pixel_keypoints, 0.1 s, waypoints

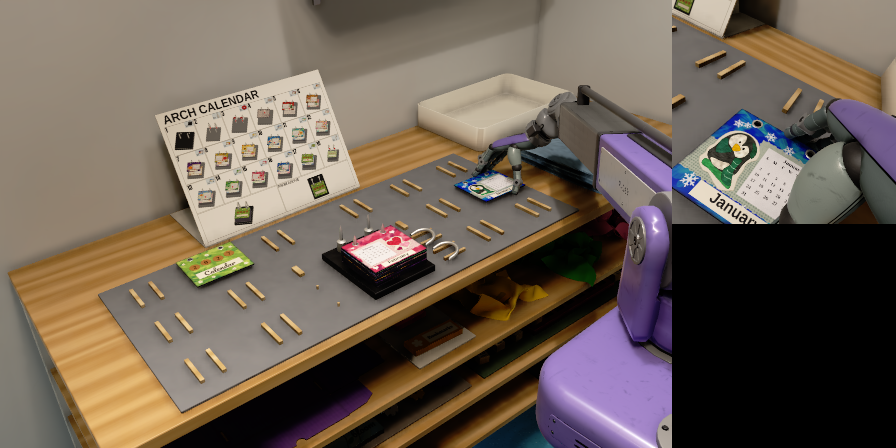R 377 -103 1624, -23 93 30, -66 -37 65, 93, tips 17 -12 121, 21 102 120, 4 108 122, -12 106 118, -28 98 100. Base. Camera 785, -6 -86 -51

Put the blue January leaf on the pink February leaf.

R672355497675440498639418495t498507501i500500501m500494501r500495502l500500500 B500499500
